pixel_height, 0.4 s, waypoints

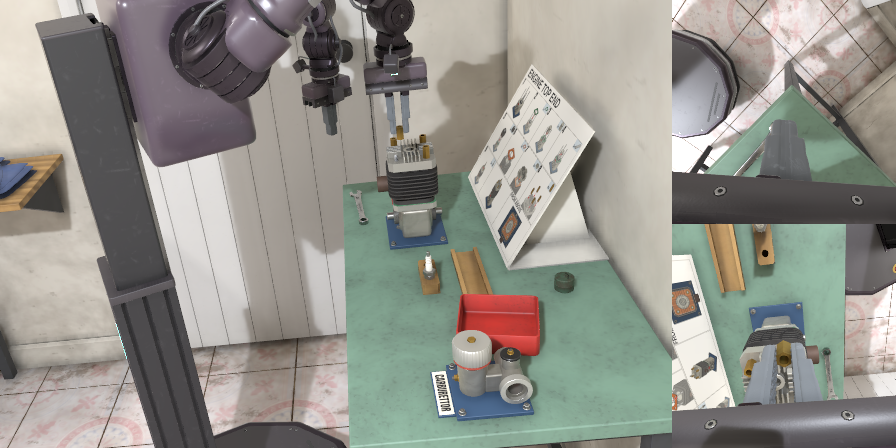R 64 483 1275, 0 100 0, -100 0 2, 12. L -80 604 1622, 0 100 0, 78 0 63, 0. Base. Camera 755, -5 47 88, 99 11 0

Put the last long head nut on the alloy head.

R394110291500418500488 L331128151500500500501 B500500500
